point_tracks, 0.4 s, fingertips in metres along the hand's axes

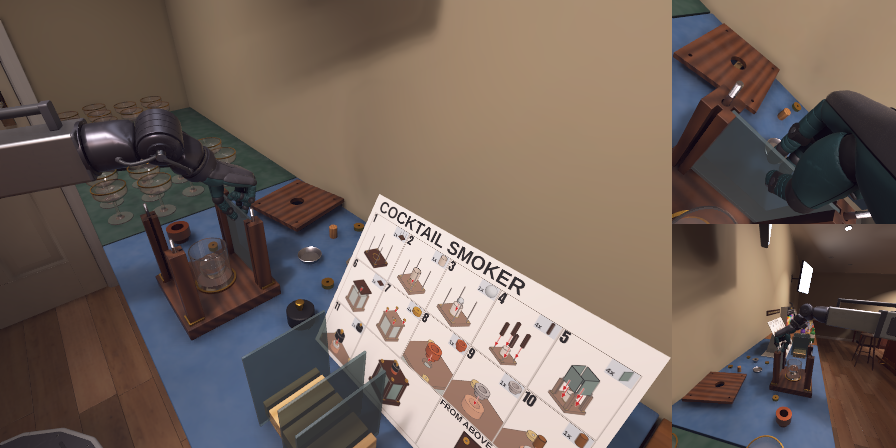R -201 -26 797, 4 82 57, 70 -44 57, 2, tips 15 37 122, 24 55 121, 6 53 124, -8 29 64, -17 31 56. Base. Camera 1457, -2 -83 -56
0: (224.8, 156.6, 0.728)
1: (232.3, 212.6, 0.791)
2: (241.3, 208.1, 0.803)
3 thumb: (0.015, 0.037, 0.122)
4 index: (0.024, 0.055, 0.121)
5 middle: (0.006, 0.053, 0.124)
6 ring: (-0.008, 0.029, 0.064)
7 little: (-0.017, 0.031, 0.056)
base: (0.000, 0.000, 0.000)

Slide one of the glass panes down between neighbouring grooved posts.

0: (224.9, 156.7, 0.728)
1: (230.2, 213.8, 0.788)
2: (243.5, 207.2, 0.806)
3 thumb: (0.015, 0.031, 0.122)
4 index: (0.024, 0.063, 0.123)
5 middle: (0.006, 0.062, 0.123)
6 ring: (-0.008, 0.029, 0.066)
7 little: (-0.017, 0.031, 0.061)
